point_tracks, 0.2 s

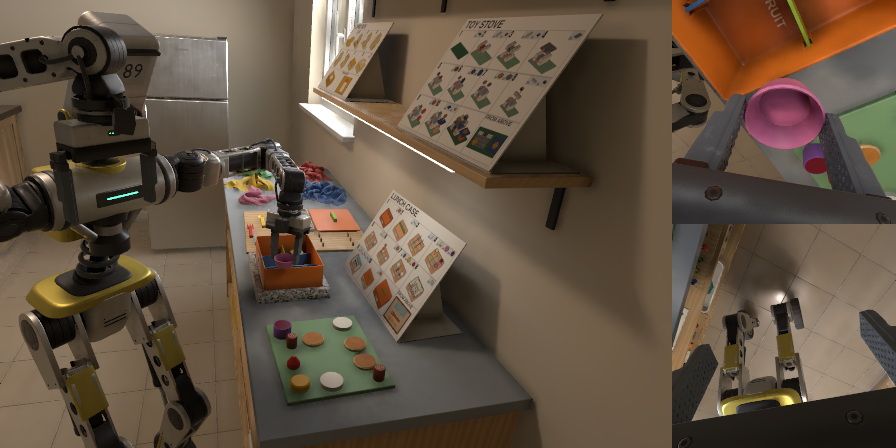R -326 -31 675, -7 93 37, -57 27 -78, 110. L -139 89 1255, -12 96 24, 91 21 -37, 57. Base. Camera 697, 7 -93 -37
0: (102.3, 119.1, 0.630)
1: (151.0, 192.2, 0.725)
2: (66.5, 213.1, 0.625)
10: (288.2, 213.0, 1.226)
11: (296.4, 259.0, 1.241)
12: (271.7, 252.4, 1.269)
base: (0.000, 0.000, 0.000)

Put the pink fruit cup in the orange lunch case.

0: (102.2, 119.1, 0.630)
1: (151.0, 192.3, 0.725)
2: (66.5, 213.1, 0.624)
10: (282.9, 206.7, 1.260)
11: (290.6, 251.6, 1.276)
12: (267.0, 245.2, 1.304)
